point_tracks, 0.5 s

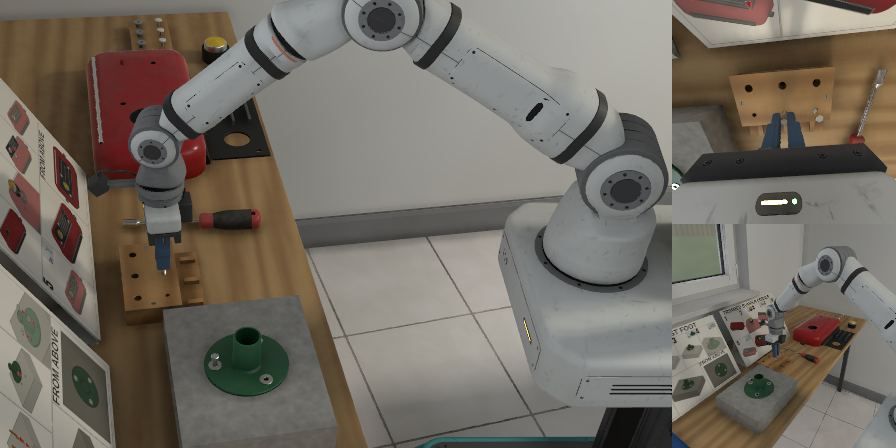R -265 52 1501, -8 77 63, -24 -63 74, 9. Base. Camera 1065, 7 -78 -63
0: (159.2, 194.7, 1.425)
1: (162.8, 262.9, 1.491)
2: (160.8, 250.6, 1.512)
base: (0.000, 0.000, 0.000)

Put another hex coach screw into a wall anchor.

0: (158.6, 169.9, 1.397)
1: (161.9, 238.6, 1.465)
2: (160.5, 230.1, 1.480)
